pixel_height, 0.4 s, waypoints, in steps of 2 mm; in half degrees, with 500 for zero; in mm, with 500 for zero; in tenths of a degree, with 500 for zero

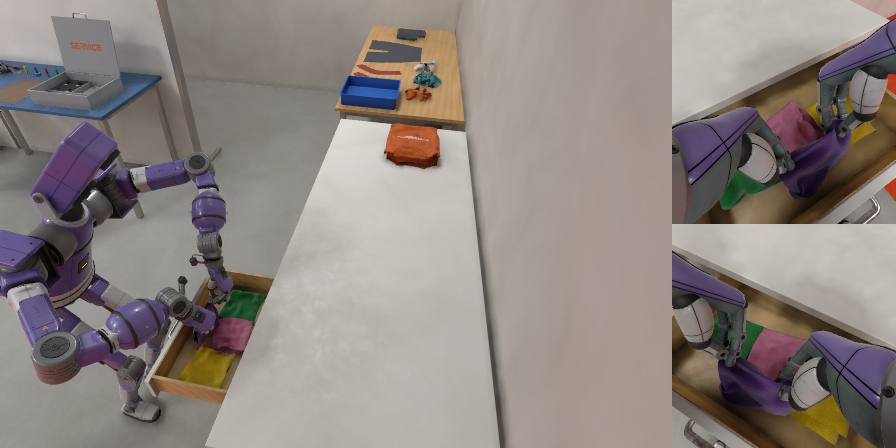R -437 1129 785, -39 85 36, 90 44 -5, 0, tips 11 45 122, 22 55 126, 2 58 126, -12 48 121. L -421 1130 874, -49 85 -18, -85 -42 33, 0, tips 11 -50 120, 20 -45 122, 3 -58 127, -13 -47 122. Base. Camera 1956, 1 66 75, 100 -2 0

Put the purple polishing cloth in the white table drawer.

R217326406499500496500t509528485i498479490m502485493r500500500 L227305406499500496500t508478487i499511493m502516492r500500500 B500500500
